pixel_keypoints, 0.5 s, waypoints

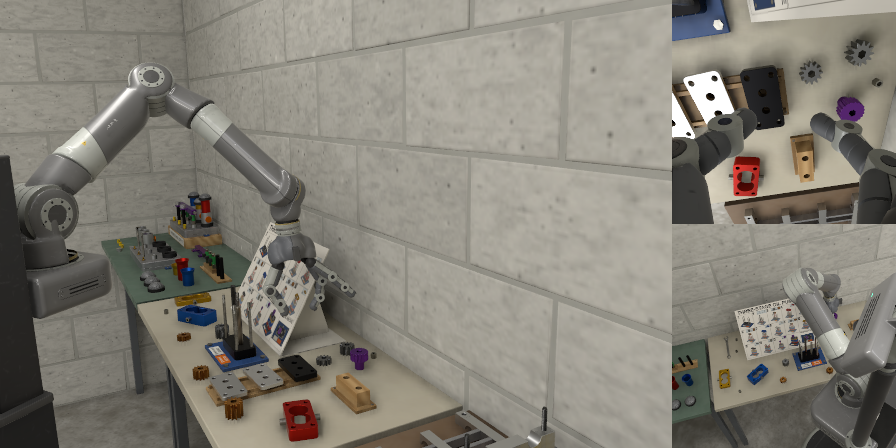R -89 193 1434, 12 98 17, 95 -17 26, 49, tips 0 -37 176, 30 124 157, 0 35 178, -30 124 157. Base. Camera 645, -3 -98 -21

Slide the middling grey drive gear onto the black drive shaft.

R477560496473639488494622514t500500500i500500500m500501500r500500500 B500500500
